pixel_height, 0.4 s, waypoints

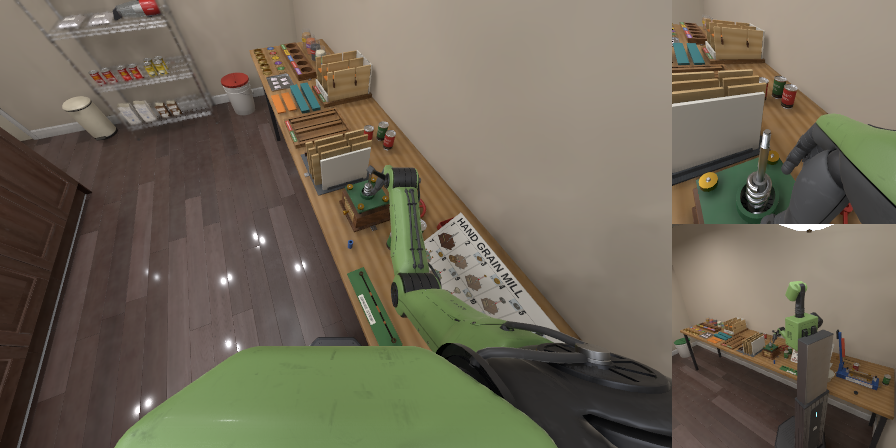R 142 611 541, -34 92 18, 46 -1 89, 31, tips 15 15 125, 15 78 126, 6 44 74, -10 40 66. Base. Head 0 58. Camera 803, 0 85 53, 100 0 0

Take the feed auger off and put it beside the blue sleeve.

R374179207502505505497t500502500i500499500m500500500r500500499 B500500500
